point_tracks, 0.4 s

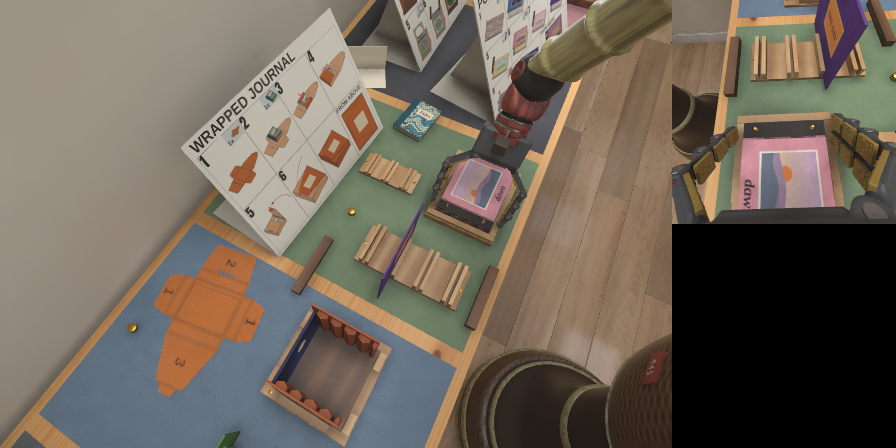R 274 -28 796, -26 81 52, -87 -44 24, 127. Base. Camera 747, -3 -45 -89
0: (493.1, 158.3, 0.734)
1: (499.7, 225.3, 0.778)
2: (433.0, 195.1, 0.814)
base: (0.000, 0.000, 0.000)

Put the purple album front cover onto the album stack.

0: (494.0, 156.5, 0.731)
1: (501.7, 224.4, 0.774)
2: (432.6, 193.3, 0.811)
